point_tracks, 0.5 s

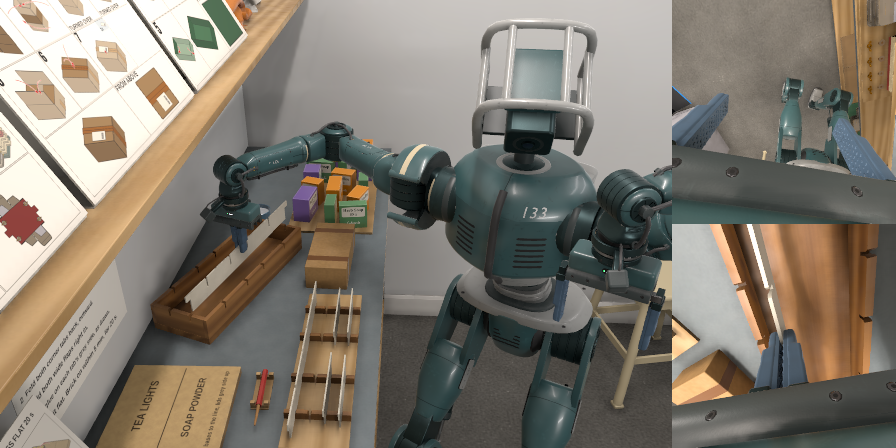R -233 55 1574, 4 85 53, -90 -19 38, 2. L 385 147 935, 3 87 49, -82 -26 50, 110. Base. Camera 943, -3 -87 -49
0: (234.0, 203.2, 1.511)
1: (243.9, 246.4, 1.570)
2: (236.3, 244.6, 1.578)
10: (614.9, 254.6, 0.876)
11: (554.9, 309.6, 0.968)
12: (647.0, 339.9, 0.902)
base: (0.000, 0.000, 0.000)

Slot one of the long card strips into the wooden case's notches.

0: (234.3, 208.3, 1.517)
1: (243.9, 251.0, 1.577)
2: (236.9, 249.3, 1.584)
